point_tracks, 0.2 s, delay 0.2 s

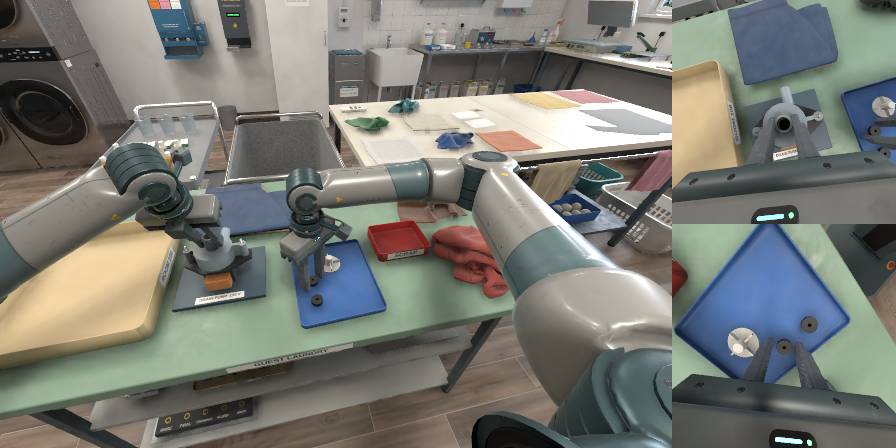R -58 137 682, 0 77 64, -61 51 -61, 41. L -287 38 629, -4 42 91, 100 -6 7, 29. Base. Head -25 40. Camera 564, 0 -77 -64
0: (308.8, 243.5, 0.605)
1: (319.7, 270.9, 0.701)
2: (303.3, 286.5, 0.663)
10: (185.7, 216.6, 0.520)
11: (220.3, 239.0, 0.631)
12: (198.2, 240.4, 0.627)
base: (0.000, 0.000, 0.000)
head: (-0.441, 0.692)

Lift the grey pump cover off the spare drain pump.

0: (302.6, 225.6, 0.571)
1: (314.1, 256.2, 0.668)
2: (295.9, 271.3, 0.632)
10: (172.7, 191.4, 0.481)
11: (209.4, 219.7, 0.591)
12: (190.6, 220.9, 0.588)
